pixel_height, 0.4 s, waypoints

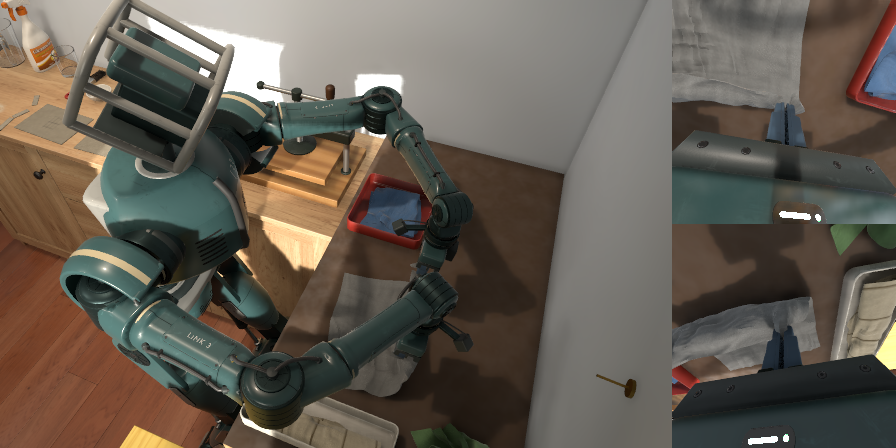R 135 905 474, -15 99 5, -31 0 -95, 3. L 197 905 668, -14 99 6, 31 -2 95, 2. Base. Camera 1017, 0 75 66, 100 -1 0

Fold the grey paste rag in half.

R388348113499497496503 L405268107500501501498 B499500500
